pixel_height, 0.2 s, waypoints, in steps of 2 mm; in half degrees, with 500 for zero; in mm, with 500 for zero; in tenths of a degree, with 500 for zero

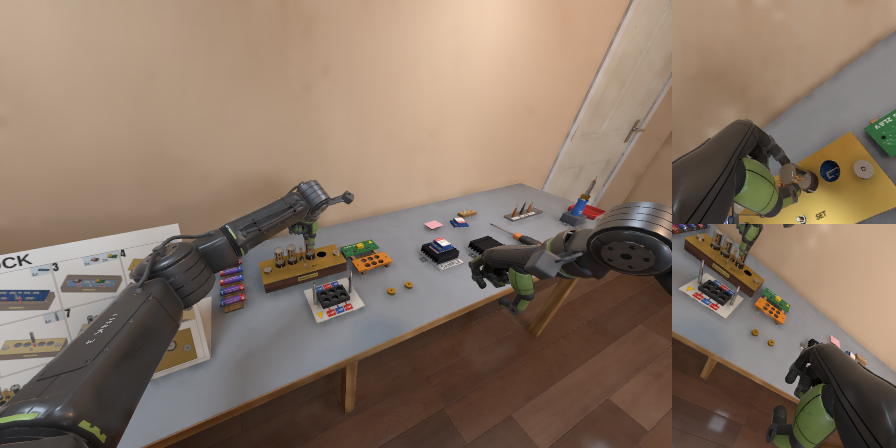R 289 351 315, 1 100 -1, -31 1 95, 17, tips 17 24 106, 17 70 108, 6 44 74, -10 41 66, -22 39 60. L -85 428 603, -1 100 1, 42 2 -91, 13, tips 15 -26 124, 16 -64 126, 6 -45 62, -10 -43 56, -22 -42 51. Base. Camera 1328, 0 52 85, 100 0 0

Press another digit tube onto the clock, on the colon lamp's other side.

R490296488500500500501t500499500i500500500m500500499r500500500l500500500 L308241450500508500487t501488497i501512497m500500500r500500500l501501500
